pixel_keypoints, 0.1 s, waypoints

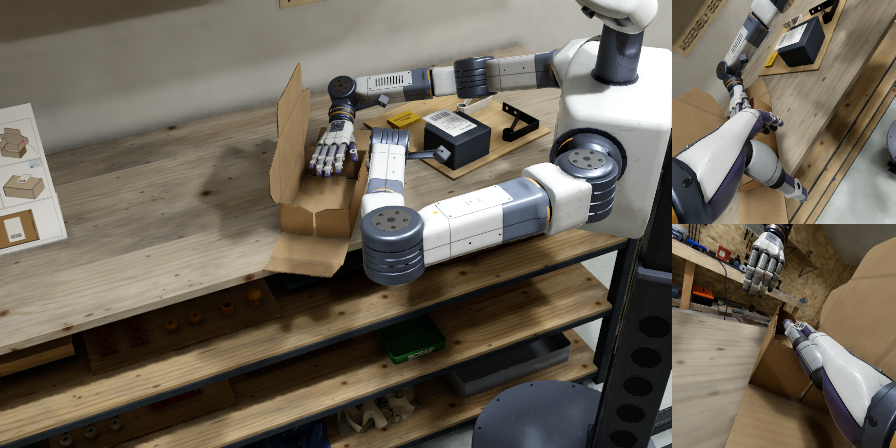R 25 -109 1956, 12 99 13, -30 16 -94, 29, tips 56 104 75, 27 143 97, 4 153 102, -18 145 97, -41 126 81. L 116 -49 1738, 0 80 60, -4 60 -80, 96, tips 15 12 123, 21 -106 124, 4 -106 125, -13 -107 121, -28 -105 102. Base. Camera 1121, -3 -79 -61

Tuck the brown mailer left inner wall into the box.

R504357503514432504507435501t498501500i500500500m500500500r500499501l499504491 L522437435520540436524486440t500500500m500500500r500500500l499500500 B500500500
